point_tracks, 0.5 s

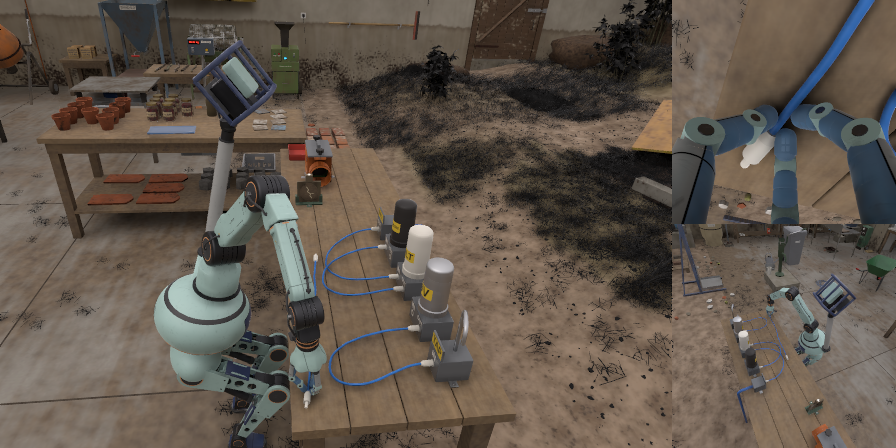R -72 445 1226, 1 89 45, 100 -2 3, 12, tips 0 -14 147, 13 8 148, -10 7 147. Base. Camera 1015, 4 -87 -50
0: (307.1, 352.2, 1.172)
1: (302.8, 386.1, 1.225)
2: (314.4, 385.7, 1.226)
3: (0.000, -0.014, 0.147)
4: (0.013, 0.008, 0.148)
5: (-0.010, 0.007, 0.147)
base: (0.000, 0.000, 0.000)

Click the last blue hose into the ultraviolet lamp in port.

0: (307.0, 353.5, 1.174)
1: (305.0, 387.2, 1.228)
2: (312.3, 386.9, 1.228)
3: (0.000, -0.012, 0.146)
4: (0.004, 0.002, 0.146)
5: (-0.001, 0.000, 0.147)
